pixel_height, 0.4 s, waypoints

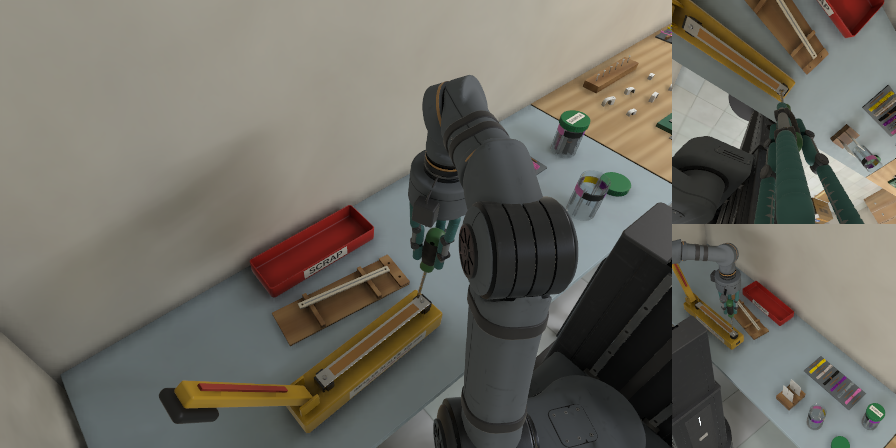R 141 677 525, 0 100 1, -47 0 88, 31. Base. Camera 924, -3 75 66, 100 4 0

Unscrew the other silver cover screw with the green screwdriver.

R410263251500608501489 B500500500
